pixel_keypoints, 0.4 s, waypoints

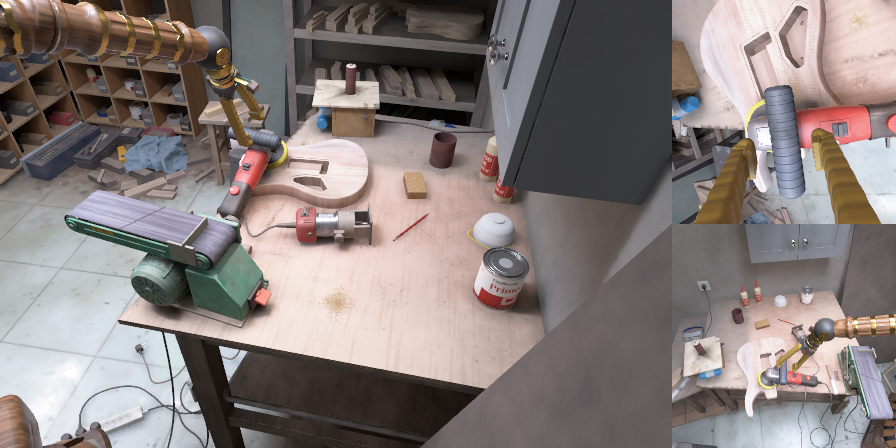R -250 -282 1344, 12 37 92, -31 90 -32, 70. Camera 908, 2 -75 -66

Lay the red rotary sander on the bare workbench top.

R407335541425352537414389538
